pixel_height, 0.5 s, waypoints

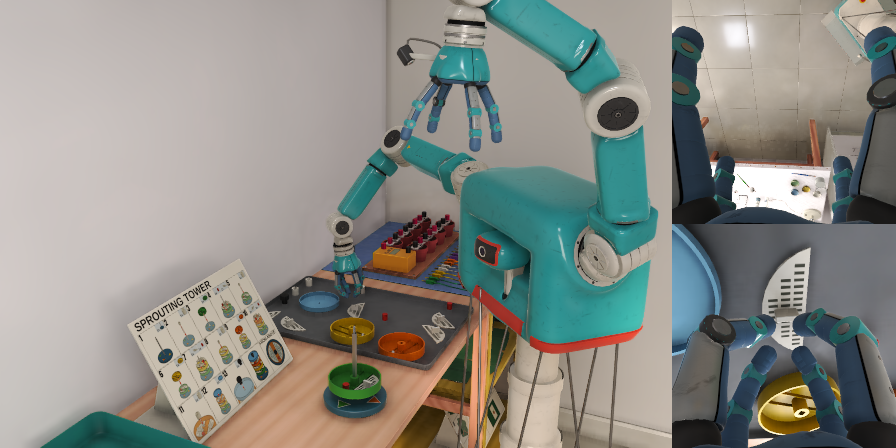R 31 852 1926, 16 99 -4, 53 -12 -84, 22, tips 0 -18 123, 18 0 123, 0 18 123, -17 0 123. L 168 200 1018, -9 100 -3, -28 0 96, 126, tips 0 73 123, 73 0 123, 0 -73 123, -73 0 123. Base. Camera 916, -1 31 95, 100 2 0

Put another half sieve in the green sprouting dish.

R353304024500500500501t500501500i500500499m500500500r500500500 L451133716
